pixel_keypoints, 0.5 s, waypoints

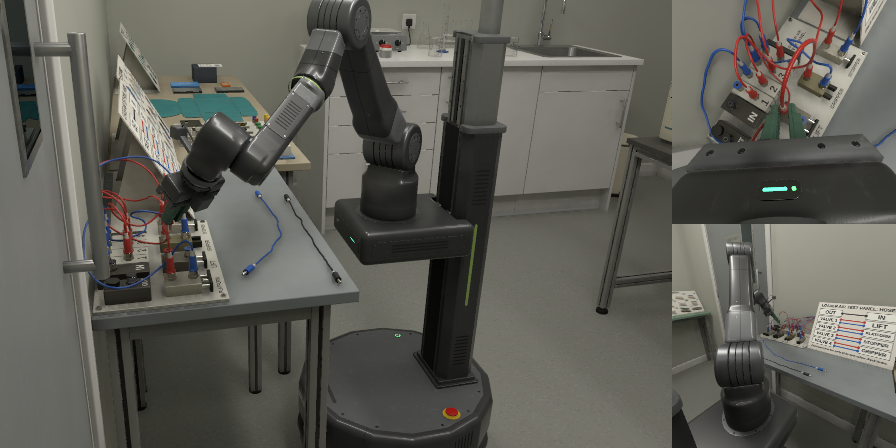R -310 -15 1249, -52 56 64, 62 -28 74, 11. Base. Camera 590, 4 -93 -38

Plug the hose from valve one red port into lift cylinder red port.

R359460517330514521339509514 B500500500
